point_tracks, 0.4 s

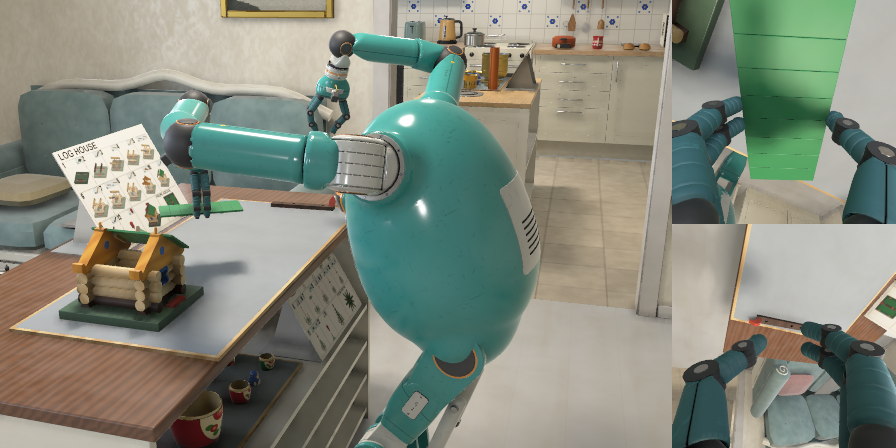R -31 -266 2110, -21 85 49, -97 -12 -20, 34, tips 0 -26 145, 12 25 147, -12 25 147. L -320 -43 1817, 0 95 30, -26 -29 92, 80, tips 0 51 146, 12 -47 147, -12 -46 147. Base. Camera 669, -1 -95 -30
0: (332.7, 84.8, 2.051)
1: (333.2, 127.3, 2.115)
2: (314.1, 124.4, 2.104)
3: (0.000, -0.026, 0.145)
4: (0.012, 0.025, 0.147)
5: (-0.012, 0.025, 0.147)
10: (195.9, 154.8, 1.780)
11: (196.8, 199.2, 1.863)
12: (201.0, 210.7, 1.771)
13: (0.000, 0.051, 0.146)
14: (0.012, -0.047, 0.147)
15: (-0.012, -0.046, 0.147)
base: (0.000, 0.000, 0.000)

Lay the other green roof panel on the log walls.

0: (333.0, 84.7, 2.051)
1: (333.5, 127.2, 2.115)
2: (314.1, 124.2, 2.104)
3: (0.000, -0.026, 0.146)
10: (196.2, 154.6, 1.781)
11: (197.4, 199.8, 1.856)
12: (201.0, 209.6, 1.778)
13: (0.000, 0.038, 0.146)
14: (0.012, -0.038, 0.146)
15: (-0.012, -0.037, 0.147)
base: (-0.005, 0.023, 0.093)
